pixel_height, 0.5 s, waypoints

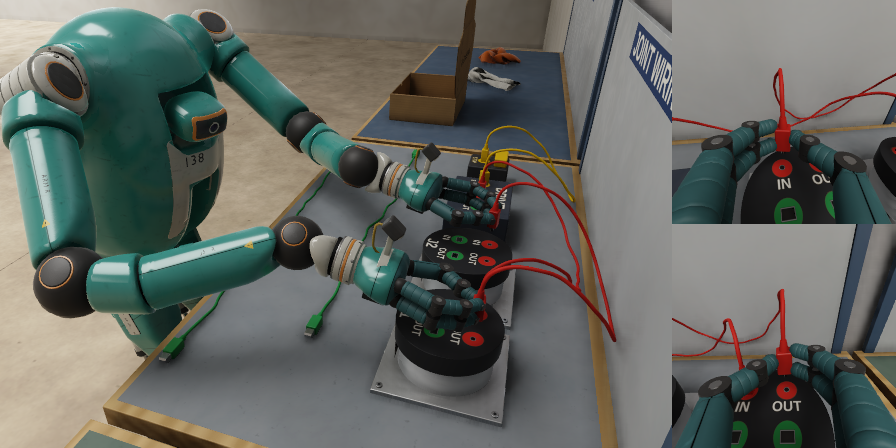R 164 405 511, 93 18 -32, -32 -2 -95, 11, tips 0 -14 144, 12 14 146, -12 14 145. L 243 402 737, 88 17 -45, -46 5 -89, 10, tips 0 13 145, 12 -15 146, -12 -14 146. Base. Camera 539, 0 49 87, 100 1 0

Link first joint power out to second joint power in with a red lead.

R466314116500500500489t500523488i500478490m500479490 L483223117500500500490t500476487i500522490m500523489 B500500500
